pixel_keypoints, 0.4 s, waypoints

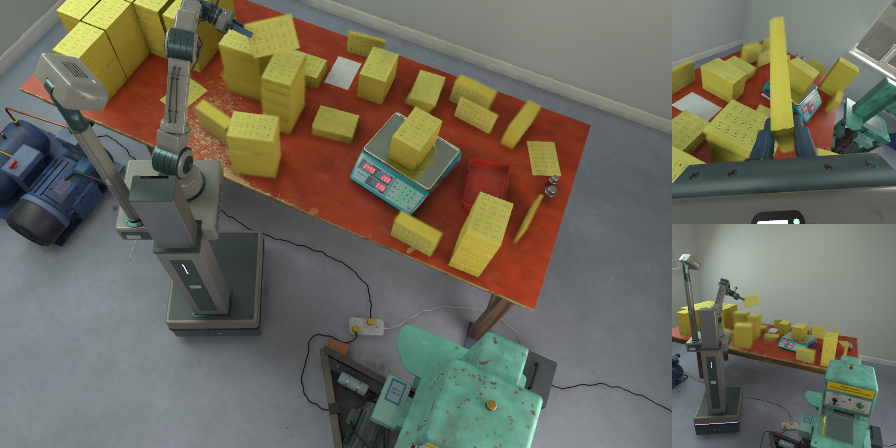R -322 -713 2002, 88 37 30, 2 60 -80, 21. Base. Camera 1940, 3 -46 -89

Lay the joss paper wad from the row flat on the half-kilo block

R416225491448239483449239486 B500500500
